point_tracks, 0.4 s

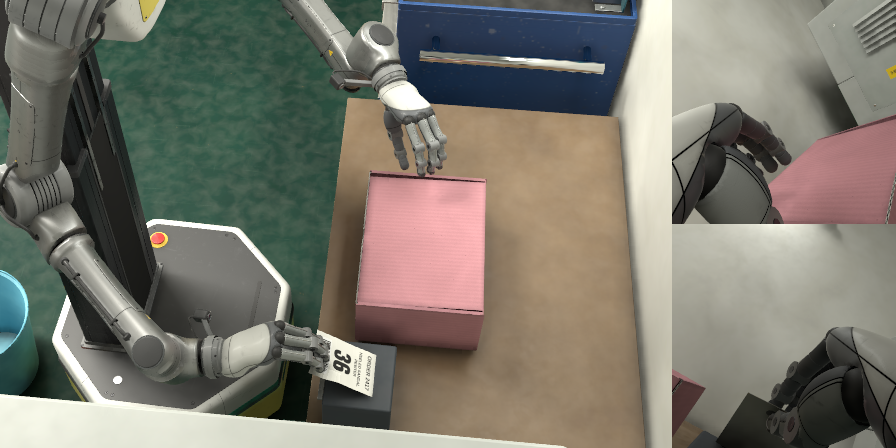R -27 201 1586, 88 27 39, 47 -47 -75, 0, tips 18 46 134, 25 57 135, 6 58 135, -11 54 130. L 136 -105 1790, 18 95 25, -44 -15 89, 63, tips 12 -13 134, 25 -91 136, 6 -93 135, -12 -91 131. Base. Camera 2315, 0 -59 -81
0: (247.2, 334.2, 1.539)
1: (314.6, 354.1, 1.593)
2: (320.5, 349.3, 1.578)
3: (0.018, 0.046, 0.134)
4: (0.025, 0.057, 0.135)
5: (0.006, 0.058, 0.135)
6: (-0.011, 0.054, 0.130)
10: (401.2, 96.8, 1.760)
11: (400.4, 161.5, 1.827)
12: (424.2, 166.1, 1.753)
13: (0.012, -0.013, 0.134)
14: (0.025, -0.091, 0.136)
15: (0.006, -0.093, 0.135)
16: (-0.012, -0.091, 0.131)
base: (0.000, 0.000, 0.000)

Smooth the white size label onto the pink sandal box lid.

0: (251.5, 316.0, 1.495)
1: (320.8, 337.0, 1.549)
2: (327.0, 331.7, 1.533)
3: (0.018, 0.059, 0.128)
4: (0.023, 0.048, 0.132)
5: (0.006, 0.053, 0.132)
6: (-0.011, 0.054, 0.131)
10: (411.5, 96.5, 1.739)
11: (410.9, 159.6, 1.810)
12: (430.6, 167.2, 1.745)
13: (0.013, -0.017, 0.134)
14: (0.025, -0.086, 0.136)
15: (0.006, -0.086, 0.135)
16: (-0.012, -0.085, 0.131)
